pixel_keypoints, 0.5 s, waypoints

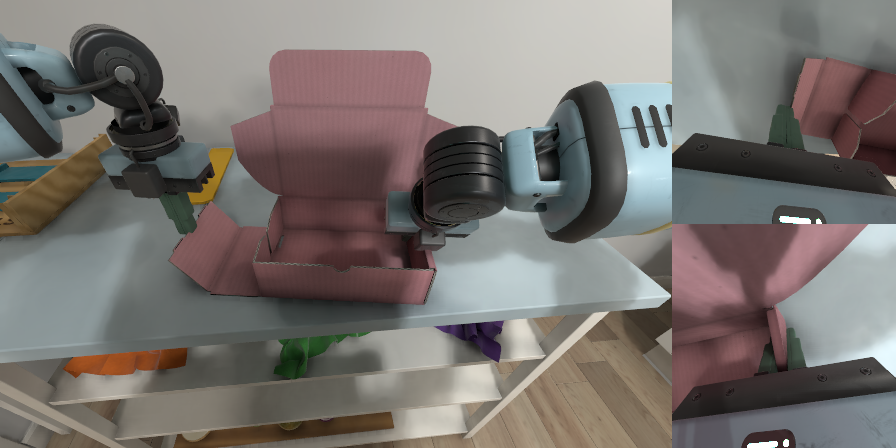R 126 17 463, 4 30 95, 100 4 -5, 9. L -224 1 415, -1 77 64, 100 5 -4, 0. Base. Head 0 40. Camera 333, 0 -77 -64

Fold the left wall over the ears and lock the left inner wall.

R594480507566516505580517506 L362449604392543585377542585 B500500500
